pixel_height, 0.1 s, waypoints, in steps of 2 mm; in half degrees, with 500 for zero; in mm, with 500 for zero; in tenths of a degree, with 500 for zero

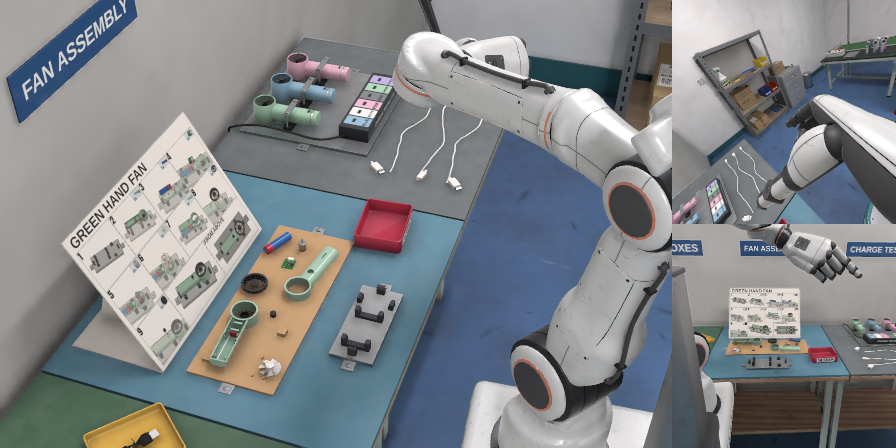R 210 805 1358, -12 59 80, 99 0 14, 97, tips 21 -16 175, 22 143 178, 9 62 105, -14 57 94, -30 56 85. Base. Camera 2018, -2 64 77, 100 2 0

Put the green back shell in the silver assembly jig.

R475065607500500500501t500500500i500505498m500500500r500499500l500500500 B458535500
